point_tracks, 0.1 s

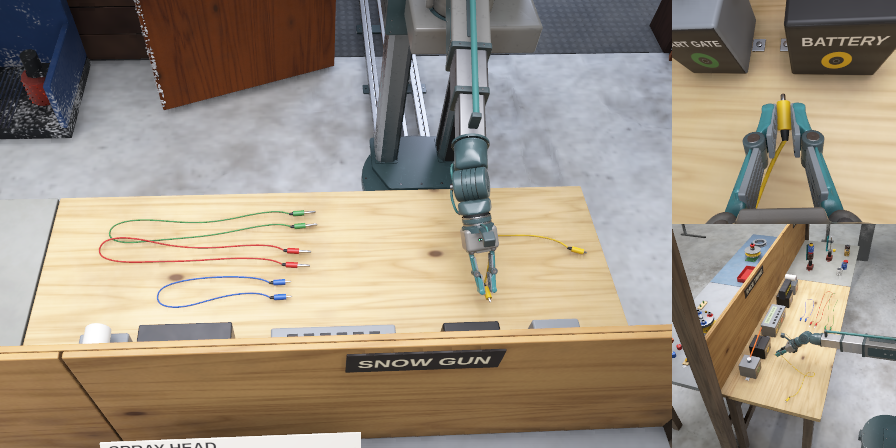R 332 137 1446, 17 98 12, -98 17 -3, 13. Base. Camera 1328, 2 -59 -81
0: (477.7, 232.1, 1.432)
1: (492.7, 283.9, 1.447)
2: (478.2, 286.5, 1.446)
base: (0.000, 0.000, 0.000)

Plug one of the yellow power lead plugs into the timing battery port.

0: (471.1, 238.6, 1.426)
1: (479.8, 292.1, 1.438)
2: (470.6, 292.9, 1.439)
